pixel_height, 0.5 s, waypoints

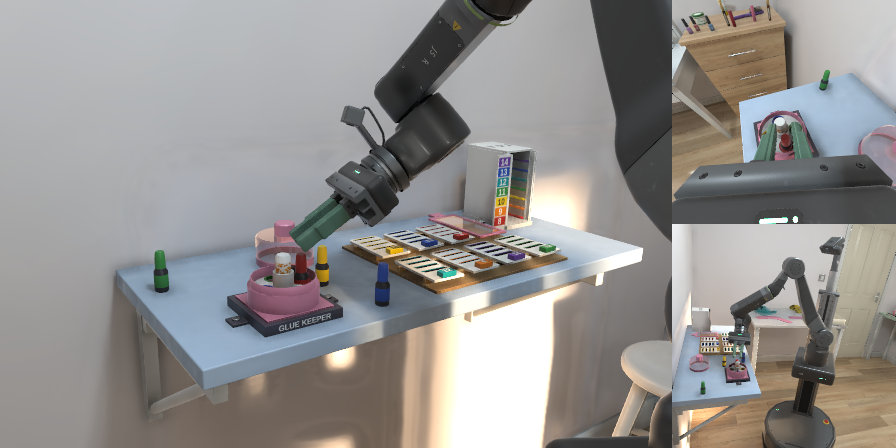R -40 235 767, -77 58 -26, -33 0 94, 20. Camera 333, 0 27 96, 100 -1 0

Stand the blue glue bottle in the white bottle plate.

R307228110508485482500
